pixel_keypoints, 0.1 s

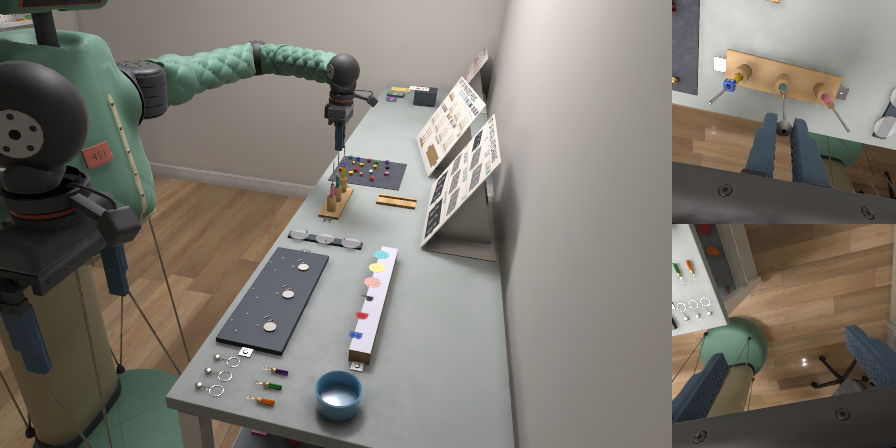R -259 96 495, -5 87 49, -23 46 -86, 110. L 11 -227 1397, -4 87 48, -24 46 -85, 15. Base. Camera 1526, 4 -87 -48

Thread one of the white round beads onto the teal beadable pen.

R219484500 L505322502501386505503382500 B500500500
